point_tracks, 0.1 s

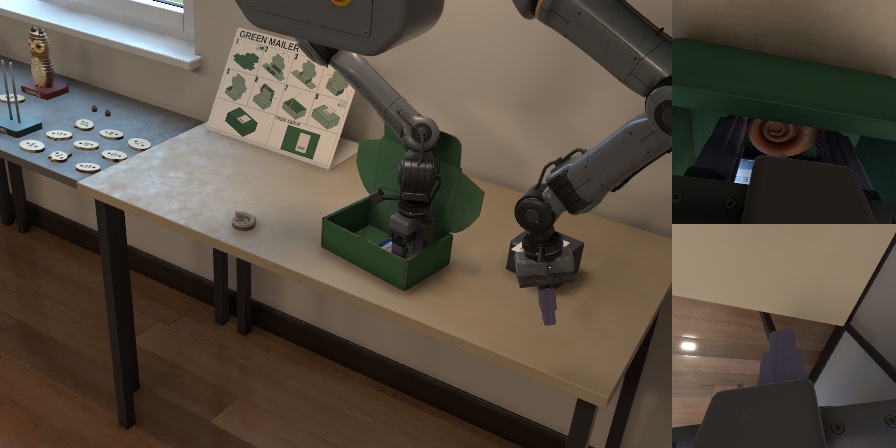R 379 164 1493, 17 92 36, 98 -12 -13, 0. L 155 82 1792, -5 87 50, -69 33 -64, 58. Base. Camera 973, 5 -87 -50
0: (542.4, 254.1, 1.450)
1: (541.8, 315.6, 1.494)
2: (553.2, 314.3, 1.492)
10: (412.2, 212.3, 1.733)
11: (395.4, 267.9, 1.767)
12: (418.5, 254.6, 1.818)
base: (0.000, 0.000, 0.000)

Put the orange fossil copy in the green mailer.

0: (542.5, 254.1, 1.450)
1: (541.9, 315.5, 1.494)
2: (553.3, 314.3, 1.492)
10: (412.3, 212.4, 1.733)
11: (393.4, 269.2, 1.763)
12: (420.6, 253.5, 1.822)
